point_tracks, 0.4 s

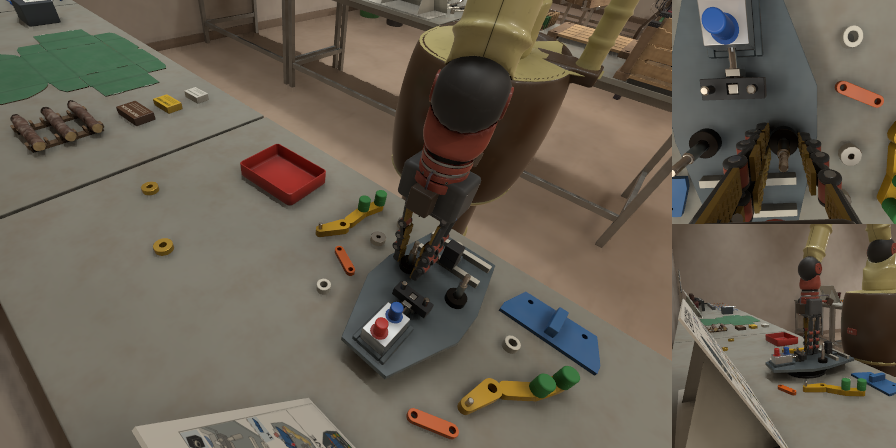R 125 54 583, -8 71 70, -73 -52 45, 31. Base. Camera 504, 8 -71 -70
0: (430.4, 201.1, 0.499)
1: (423.8, 264.9, 0.572)
2: (398.4, 247.5, 0.594)
base: (0.000, 0.000, 0.000)

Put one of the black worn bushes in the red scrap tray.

0: (441.6, 169.5, 0.461)
1: (429.9, 240.1, 0.536)
2: (408.3, 226.3, 0.554)
